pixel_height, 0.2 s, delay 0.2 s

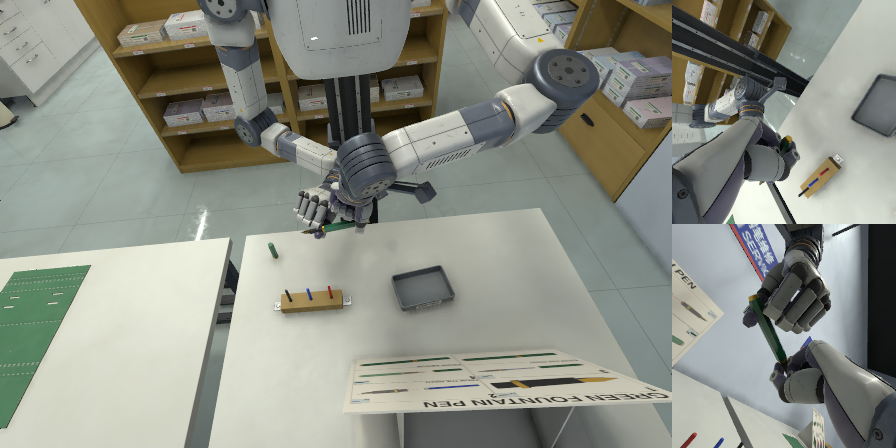R -121 554 429, -46 44 -77, -11 -89 -45, 0, tips 36 62 105, 21 43 64, 6 40 64, -10 38 59, -22 37 55. L -34 528 421, -34 91 -24, -8 -28 -96, 0, tips 36 -57 108, 21 -42 62, 5 -40 64, -10 -37 59, -22 -37 55. Base. Camera 755, -9 76 64, 99 11 0

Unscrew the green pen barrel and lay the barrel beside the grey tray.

R308238200491502500500t494518475i499499498m500500500r500500500l501500500 L347230225520495500500t493478473i500501506m500500500r500500500l500500500 B500500500
